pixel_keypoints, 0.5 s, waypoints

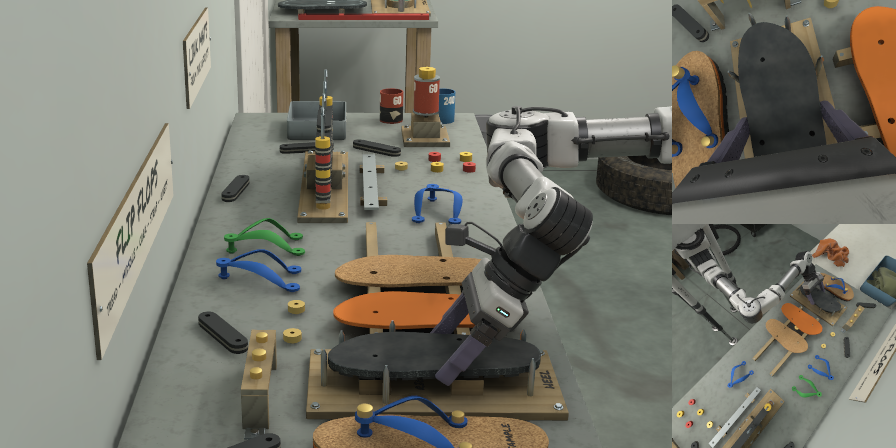R 138 164 1340, -58 75 31, 1 -37 93, 96. Camera 711, 0 -93 -38

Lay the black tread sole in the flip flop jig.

R665590502610732497602657506
